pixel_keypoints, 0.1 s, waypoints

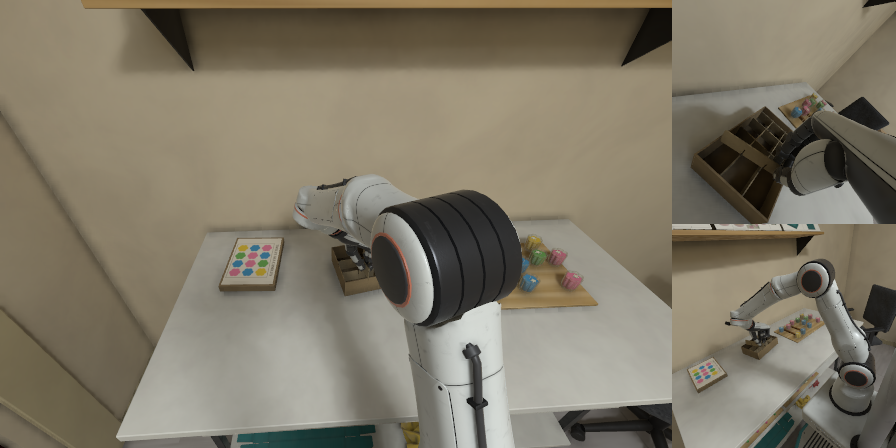R 82 114 862, 6 78 62, 91 -30 29, 0, tips 21 58 177, 34 77 178, 9 77 178, -14 60 79, -31 59 72. Base. Camera 699, 0 -80 -60

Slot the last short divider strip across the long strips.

R524514506521562505528560502t501510497i499495498m500495498r500500500l501499501 B500500500
